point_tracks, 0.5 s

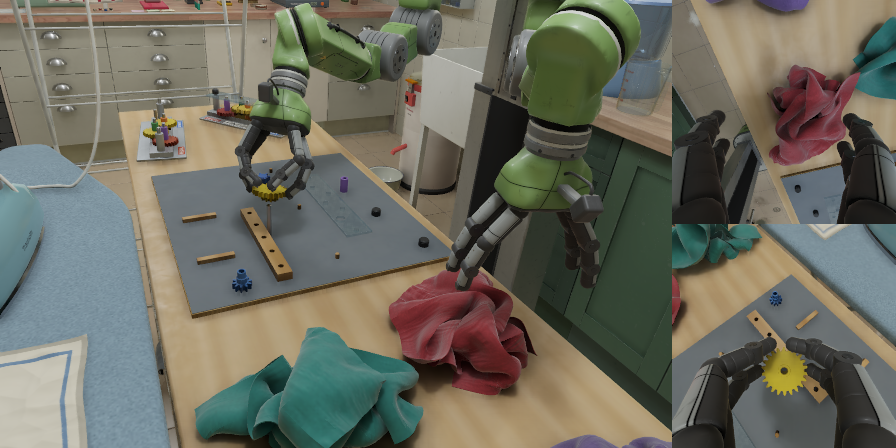R -108 -61 802, -19 98 -9, -96 -17 21, 9, tips 18 -15 143, 18 10 141, -18 33 146, -18 -33 146. L 216 54 597, -4 87 49, -99 1 -10, 126, tips 18 74 147, 18 -74 147, -18 -74 147, -18 74 147. Base. Camera 454, 4 -87 -49
0: (281.5, 110.6, 0.812)
1: (274.6, 185.3, 0.799)
2: (257.4, 182.4, 0.805)
3: (0.018, -0.015, 0.143)
4: (0.018, 0.010, 0.141)
5: (-0.018, 0.033, 0.146)
6: (-0.018, -0.033, 0.146)
10: (545.2, 174.9, 0.538)
11: (459.2, 269.8, 0.590)
12: (578.9, 267.8, 0.605)
13: (0.018, 0.074, 0.147)
14: (0.018, -0.074, 0.147)
15: (-0.018, -0.074, 0.147)
16: (-0.018, 0.074, 0.147)
base: (0.000, 0.000, 0.000)

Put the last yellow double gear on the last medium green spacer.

0: (281.2, 118.1, 0.821)
1: (274.9, 192.1, 0.808)
2: (258.0, 189.4, 0.814)
5: (-0.018, 0.012, 0.141)
6: (-0.018, -0.012, 0.141)
10: (545.3, 174.9, 0.538)
11: (459.2, 269.8, 0.590)
12: (579.0, 267.8, 0.605)
